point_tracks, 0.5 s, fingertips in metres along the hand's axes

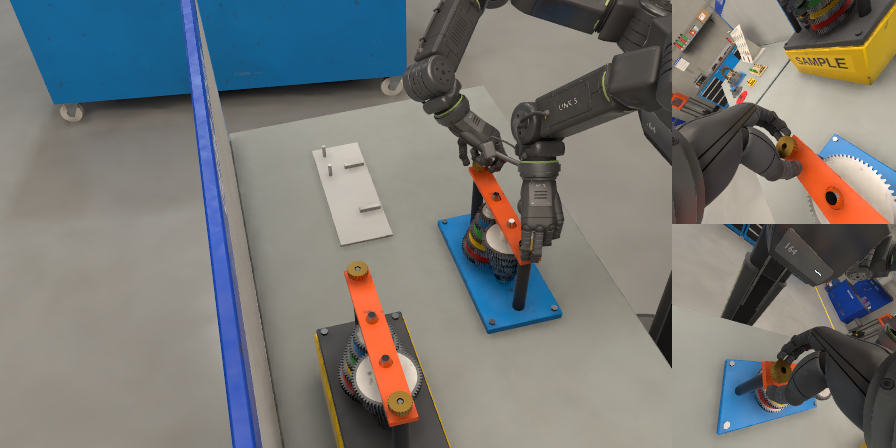R 269 -114 1342, 8 72 69, 92 21 -33, 36, tips 12 15 104, 20 64 105, 6 64 105, -9 34 55, -18 33 50. L 316 35 1184, 8 72 69, 7 -70 71, 36, tips 13 -15 104, 20 -63 105, 6 -63 105, -9 -33 56, -18 -33 50. Base. Camera 1047, -8 -71 -70
0: (482.7, 109.1, 1.258)
1: (463.9, 159.3, 1.351)
2: (493.7, 164.9, 1.332)
3 thumb: (0.012, 0.015, 0.104)
4 index: (0.020, 0.064, 0.105)
5 middle: (0.006, 0.064, 0.105)
6 ring: (-0.009, 0.034, 0.055)
7 little: (-0.018, 0.033, 0.050)
10: (534.4, 189.7, 1.100)
11: (524.3, 232.1, 1.203)
12: (528.3, 256.4, 1.164)
13 thumb: (0.013, -0.015, 0.104)
14 index: (0.020, -0.063, 0.105)
15 middle: (0.006, -0.063, 0.105)
16 ring: (-0.009, -0.033, 0.056)
17 little: (-0.018, -0.033, 0.050)
base: (0.000, 0.000, 0.000)

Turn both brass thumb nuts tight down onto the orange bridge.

0: (483.4, 110.1, 1.257)
1: (464.7, 160.2, 1.350)
2: (494.1, 165.7, 1.332)
6 ring: (-0.009, 0.033, 0.055)
10: (534.9, 190.5, 1.099)
11: (524.8, 232.9, 1.202)
12: (528.8, 257.2, 1.162)
15 middle: (0.006, -0.064, 0.105)
17 little: (-0.018, -0.033, 0.049)
